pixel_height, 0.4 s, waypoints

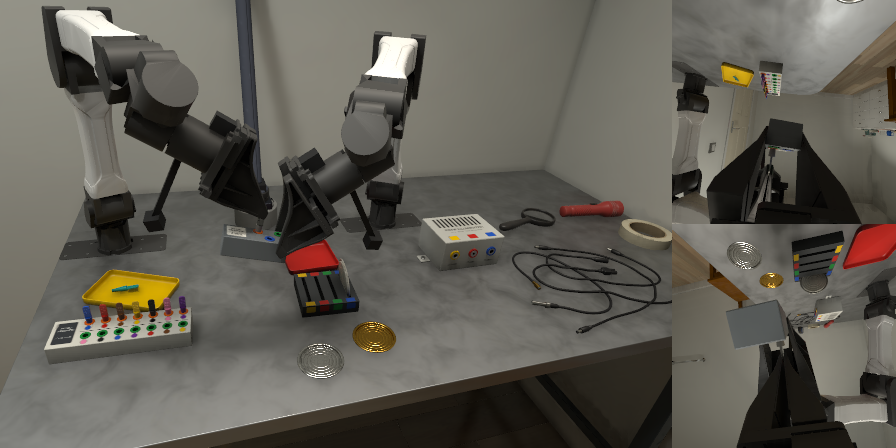R -89 288 549, 85 51 14, -21 7 98, 2. L -55 336 543, -82 53 -23, 22 -8 -97, 40. Camera 515, 3 48 88, 100 -6 0

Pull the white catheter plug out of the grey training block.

R259212225501501500498 L282244177501499500490
